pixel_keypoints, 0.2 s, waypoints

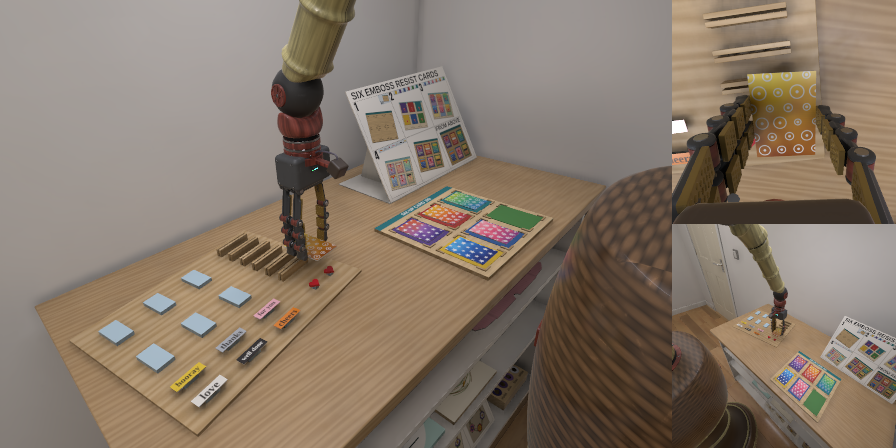R -51 30 800, 4 87 49, 62 -40 67, 59. Base. Camera 489, -5 -87 -49

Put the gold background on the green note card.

R497427521489524522512501515 B500500500
